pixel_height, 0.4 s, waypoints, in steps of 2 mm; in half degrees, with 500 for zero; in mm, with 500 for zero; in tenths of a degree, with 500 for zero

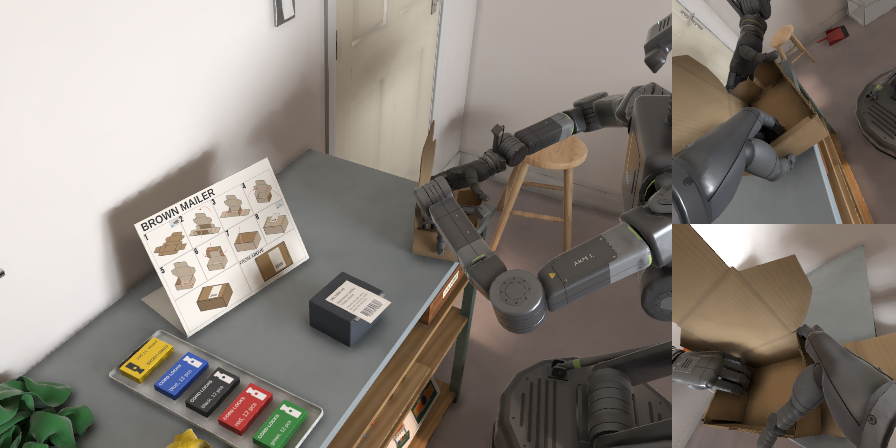R 298 988 1459, -33 34 -88, -90 15 40, 96, tips 16 -36 106, 21 130 107, 4 130 108, -12 130 104, -31 125 83. L 254 1017 1302, -2 100 -5, -32 -5 -95, 19, tips 16 -33 123, 21 -66 125, 4 -67 124, -13 -70 121, -28 -63 109. Base. Camera 1831, 0 59 81, 100 0 0

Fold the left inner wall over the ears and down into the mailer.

R451201418502501503500t485506503i500499500r500500500 L441246406500501500481t500481493i499517495m501506499r500503500l500501500 B500499500
